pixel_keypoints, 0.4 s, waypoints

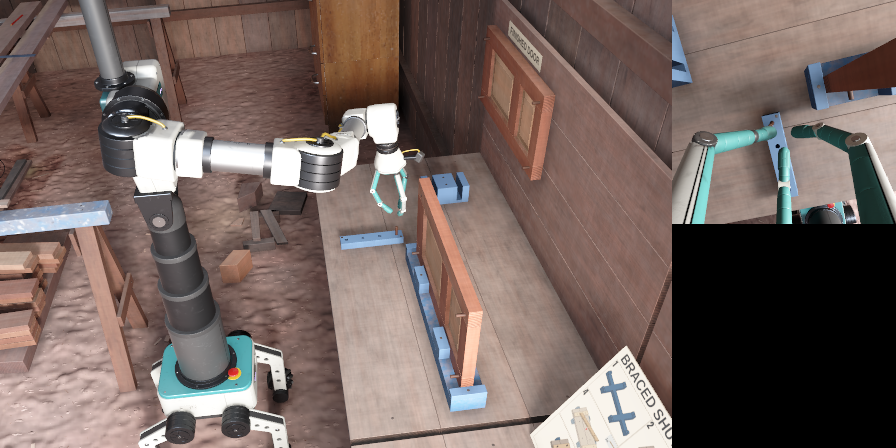R 171 -43 1780, 17 77 62, -59 58 -56, 22, tips 0 -17 199, 15 8 200, -15 9 200. Base. Camera 1972, -5 -78 -62

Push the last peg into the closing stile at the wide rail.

R559442536564486536554498533t500500501i500500500m500500500 B500500500
